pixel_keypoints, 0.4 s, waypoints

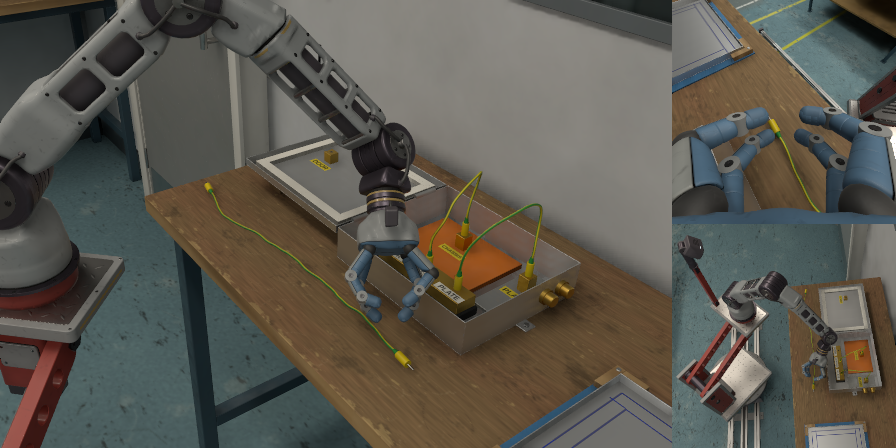R 81 128 1062, 3 96 -28, -100 2 -4, 30, tips 18 -23 130, 18 23 131, -18 20 146, -18 -20 147. Base. Camera 758, 2 -84 -54

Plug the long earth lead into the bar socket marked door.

R534516513573619507539629496t500500500i500499501m500500500r500500500 B500500500
